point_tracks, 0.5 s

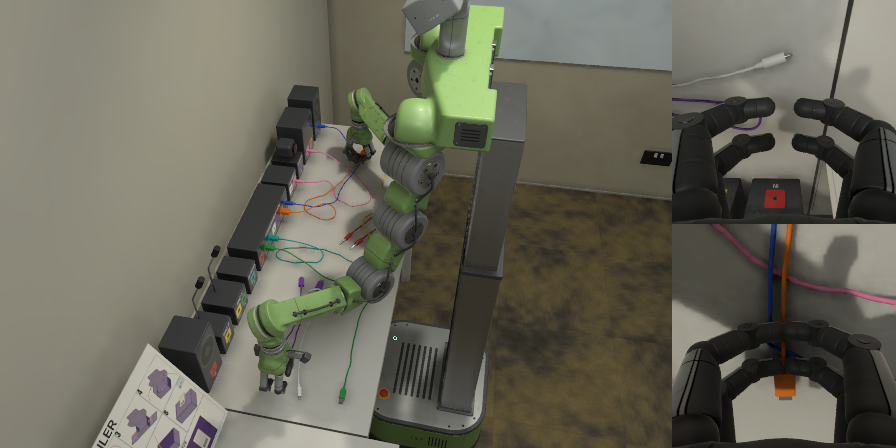R 86 -238 2232, 0 76 65, -90 -28 33, 0, tips 18 -5 131, 18 5 132, -18 8 131, -18 -8 131. L -143 395 1504, 4 72 70, -23 69 -69, 14, tips 19 15 130, 18 -15 130, -18 -16 130, -18 15 130. Base. Camera 2249, -4 -72 -70
0: (358.5, 132.5, 2.155)
1: (360.2, 160.5, 2.229)
2: (355.3, 159.2, 2.236)
3: (0.018, -0.005, 0.131)
4: (0.018, 0.005, 0.132)
5: (-0.018, 0.008, 0.131)
6: (-0.018, -0.008, 0.131)
10: (273.3, 352.0, 1.420)
11: (276.5, 384.6, 1.492)
12: (280.5, 372.8, 1.516)
13: (0.019, 0.015, 0.130)
14: (0.018, -0.015, 0.130)
15: (-0.018, -0.016, 0.130)
16: (-0.018, 0.015, 0.130)
base: (0.000, 0.000, 0.000)

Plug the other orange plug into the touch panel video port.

0: (358.4, 128.7, 2.144)
1: (360.1, 157.0, 2.218)
2: (355.2, 155.7, 2.225)
3: (0.018, 0.007, 0.122)
4: (0.018, -0.015, 0.116)
5: (-0.018, -0.010, 0.118)
6: (-0.018, 0.009, 0.119)
10: (273.3, 352.1, 1.420)
11: (276.5, 384.6, 1.492)
12: (280.5, 372.9, 1.516)
14: (0.018, -0.016, 0.131)
15: (-0.018, -0.015, 0.130)
16: (-0.018, 0.016, 0.131)
